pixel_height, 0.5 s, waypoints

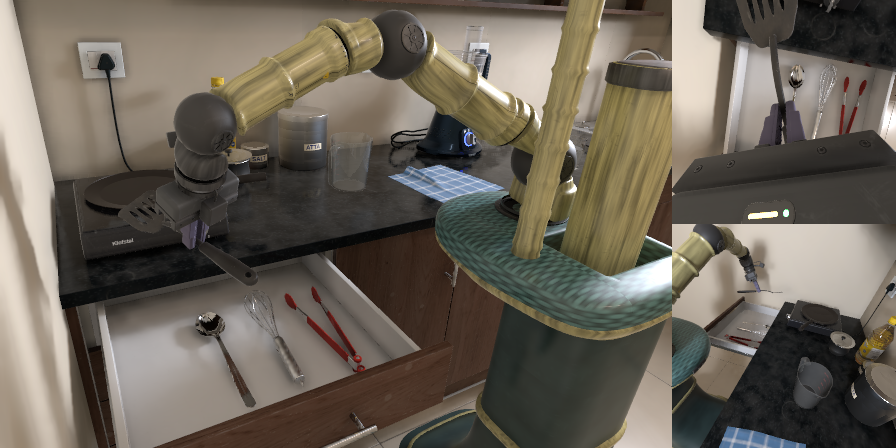R -209 348 666, -24 90 36, 63 -14 76, 8. Camera 620, 2 43 90, 100 -4 0

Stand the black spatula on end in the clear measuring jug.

R222182337521472475492
